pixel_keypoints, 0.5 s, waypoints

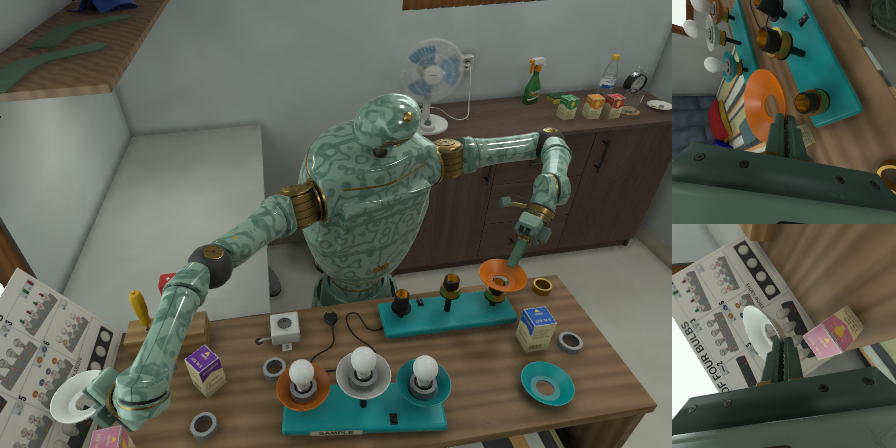R -437 341 857, -65 37 66, 64 74 21, 4. L 438 97 1135, -47 88 -1, 47 26 84, 4. Base. Camera 949, -3 -79 -61

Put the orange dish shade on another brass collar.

R290757500262762499274776501 L691501544672563545669559540 B500500500
